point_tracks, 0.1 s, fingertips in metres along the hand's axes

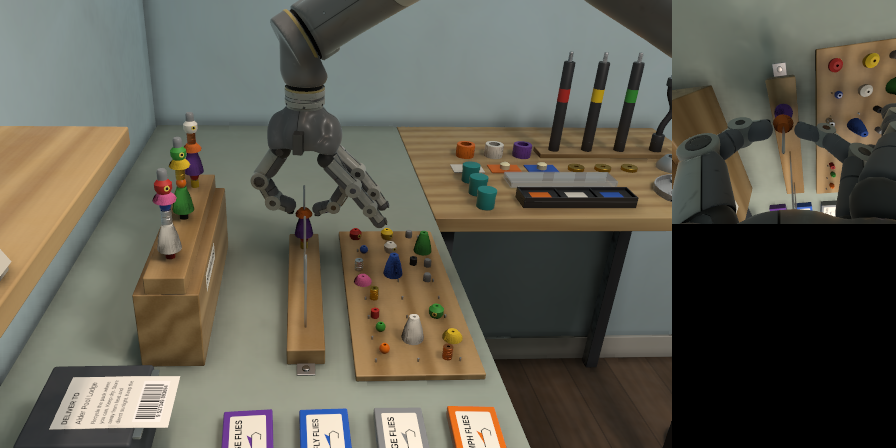R -51 -20 1042, -3 89 46, 99 8 -10, 26, tips 0 -26 158, 30 122 159, 0 23 160, -30 122 159. Camera 538, 2 -89 -45
0: (303.7, 139.5, 0.986)
1: (289.4, 209.2, 1.044)
2: (317.6, 211.4, 1.039)
3 thumb: (0.000, -0.026, 0.158)
4 index: (0.030, 0.122, 0.159)
5 middle: (0.000, 0.023, 0.160)
6 ring: (-0.030, 0.122, 0.159)

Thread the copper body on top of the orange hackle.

0: (307.2, 134.8, 0.975)
1: (292.5, 205.4, 1.033)
2: (321.0, 207.6, 1.028)
4 index: (0.030, 0.124, 0.157)
6 ring: (-0.030, 0.125, 0.157)
